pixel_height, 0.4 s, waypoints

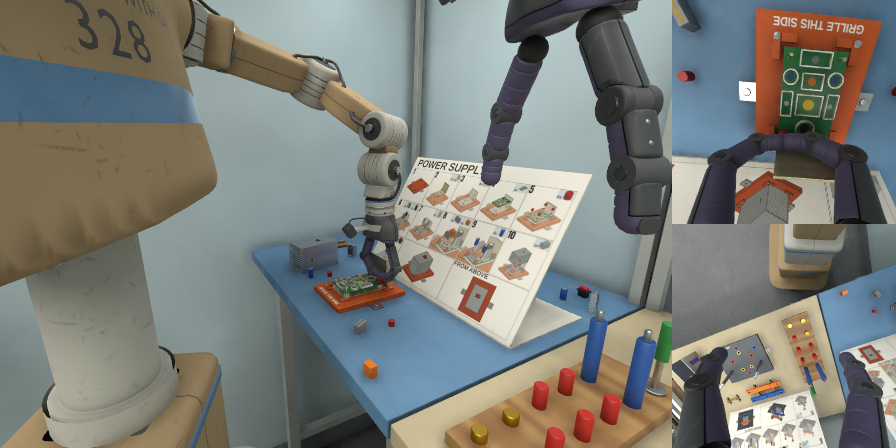R 141 41 242, 0 100 0, -6 0 100, 126, tips 0 -74 146, 0 74 147. L 85 320 695, 1 100 0, -56 1 83, 0, tips 0 6 126, 0 -5 127. Base. Camera 350, -1 27 96, 100 3 0

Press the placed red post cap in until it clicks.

R543181309500500500500 L379280028500500501500t500479485i500532473 B500500500
